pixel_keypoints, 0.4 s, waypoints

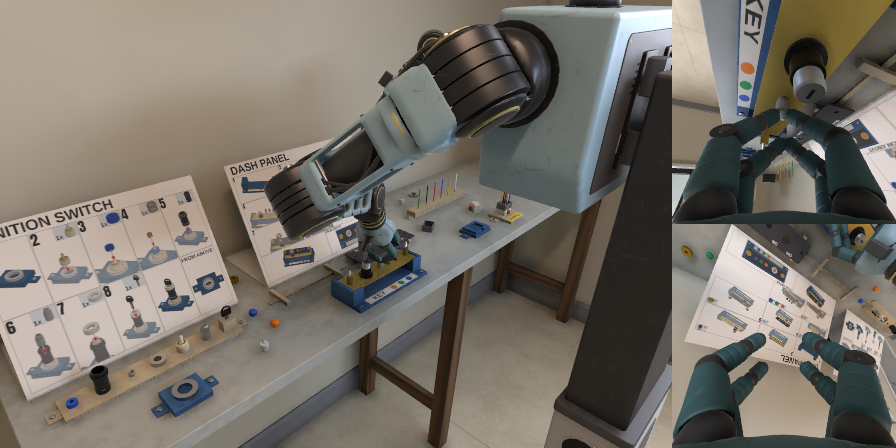R 89 -227 1139, -54 70 46, -20 42 -88, 37, tips 19 -26 131, 19 27 131, -19 26 131, -19 -26 131. L 111 66 1141, 24 56 80, -89 -20 40, 3, tips 18 8 130, 19 -11 130, -19 -4 131, -19 7 131. Base. Camera 1454, 1 -90 -44

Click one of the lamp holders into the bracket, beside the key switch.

R567293500538350503535361497t500500500i500500500m500500500r500501500 L536502501542542500549544502t500489495i499517492m500519489r500481490
